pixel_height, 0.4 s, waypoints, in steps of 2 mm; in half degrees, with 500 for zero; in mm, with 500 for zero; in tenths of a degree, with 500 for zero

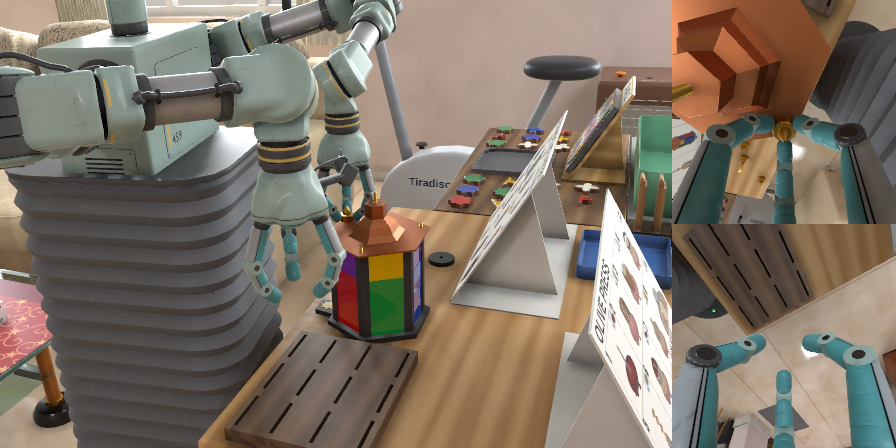R -71 392 734, 0 100 0, 15 0 -99, 44, tips 0 -30 147, 26 15 147, -26 15 147. L -6 466 1131, 0 100 1, -89 0 -46, 24, tips 0 20 147, 17 -11 147, -17 -9 147. Base. Camera 1412, -2 40 92, 100 6 0

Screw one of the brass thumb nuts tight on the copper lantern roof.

R295281510500500500501t500501500i500500500m500500500 L346211472500490500481t500486493i483510489m518512489 B500500500
